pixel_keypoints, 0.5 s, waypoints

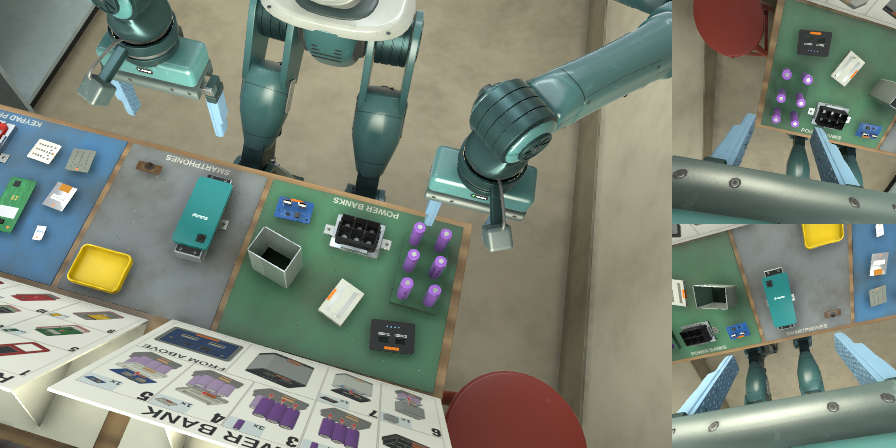R -206 -141 689, -4 44 90, -97 -25 8, 110. L 158 -3 686, -3 45 89, -97 -24 9, 63. Base. Camera 815, 4 -44 -90

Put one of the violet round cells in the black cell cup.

L608413675574472647608484652 B500500500
